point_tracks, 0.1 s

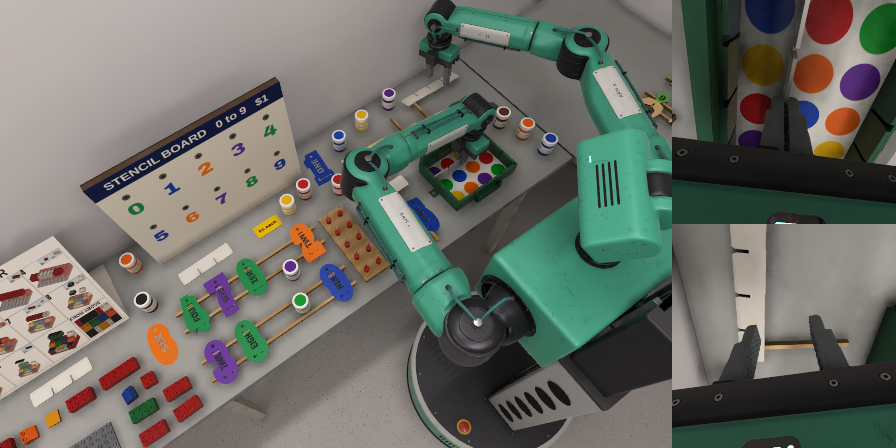R 314 -451 1462, 15 53 84, 72 52 -46, 49. L 368 -192 1388, 7 45 89, 57 72 -40, 2. Base. Camera 1221, -7 -44 -89
0: (438.4, 43.2, 1.361)
1: (428.1, 71.9, 1.478)
2: (446.6, 80.3, 1.446)
10: (468.8, 131.8, 1.281)
11: (463.9, 159.8, 1.383)
12: (458.8, 154.8, 1.392)
base: (0.000, 0.000, 0.000)

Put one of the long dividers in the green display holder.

0: (428.1, 43.9, 1.372)
1: (419.6, 71.8, 1.489)
2: (435.4, 82.0, 1.454)
10: (468.7, 132.3, 1.282)
11: (463.5, 160.0, 1.385)
12: (458.9, 155.4, 1.393)
